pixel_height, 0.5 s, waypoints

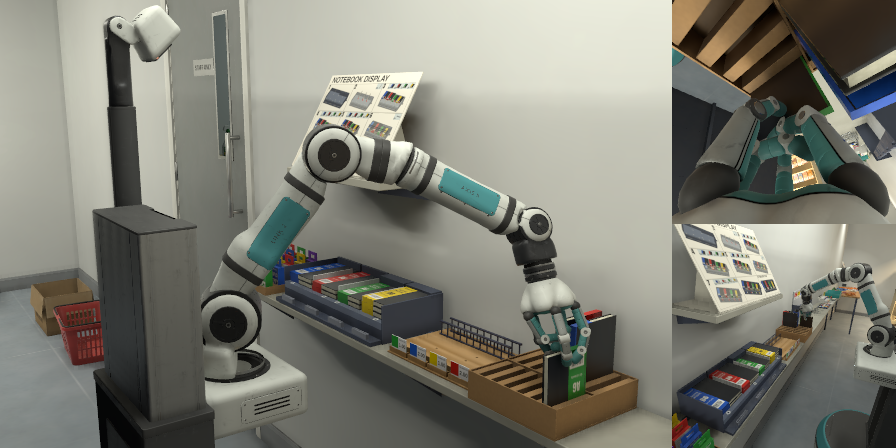R 415 501 1253, 20 93 -31, 51 -37 -77, 17, tips 0 -9 145, -15 4 116, 11 18 146, -11 17 146, 20 8 90. Base. Camera 637, 0 19 98, 100 2 0

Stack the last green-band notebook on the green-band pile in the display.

R562333185500500500485t500518488i498502496m493487492r507487492l500499504 B500500500
